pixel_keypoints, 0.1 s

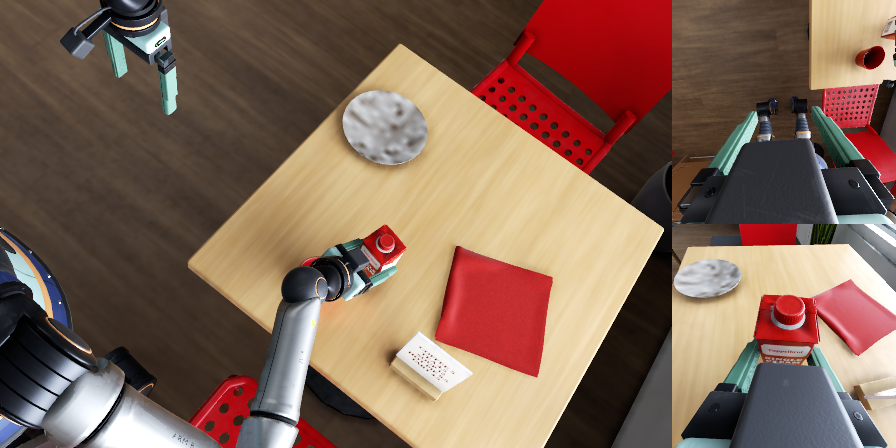R 74 57 1169, 53 -17 83, 61 76 -23, 56. L -265 -191 925, -17 42 89, 79 60 -14, 80. Camera 1145, 17 -42 -89

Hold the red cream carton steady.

R509560475532515477557561478 L300205500
